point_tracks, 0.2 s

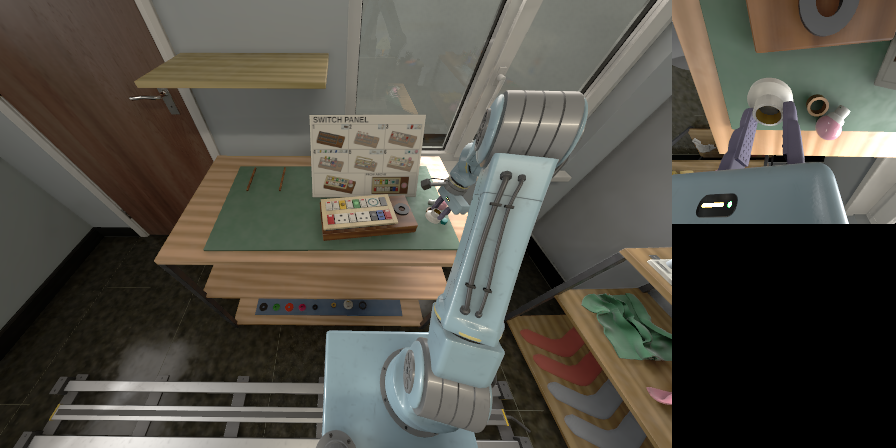R 333 -53 745, -25 62 74, -24 -78 57, 30. Base. Camera 636, 0 -64 -77
0: (459.0, 179.7, 0.656)
1: (438.8, 213.0, 0.731)
2: (431.3, 201.7, 0.759)
base: (0.000, 0.000, 0.000)

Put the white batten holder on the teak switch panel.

0: (438.3, 171.8, 0.662)
1: (422.1, 202.7, 0.747)
2: (419.3, 198.5, 0.759)
